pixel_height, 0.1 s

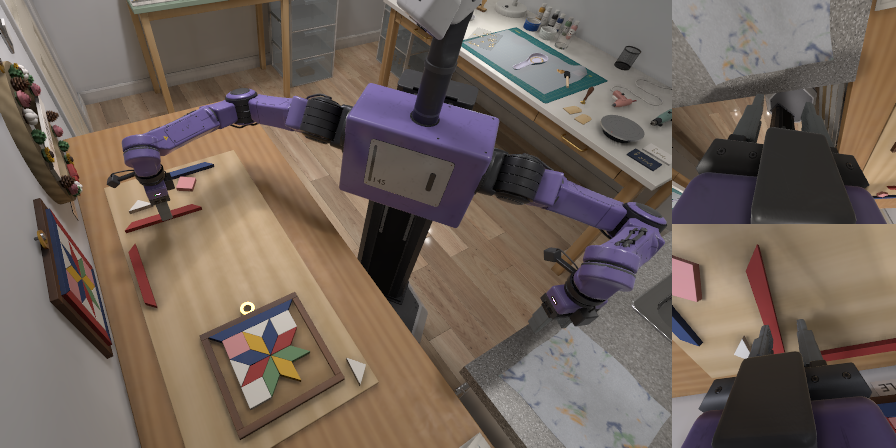R -418 867 736, 0 100 -1, 48 -1 -88, 36. L 508 747 374, 0 100 0, -98 0 -18, 55. Base. Camera 934, 6 77 63, 100 -7 0

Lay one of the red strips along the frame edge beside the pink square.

R159206057501501500500 L548321187 B500500500
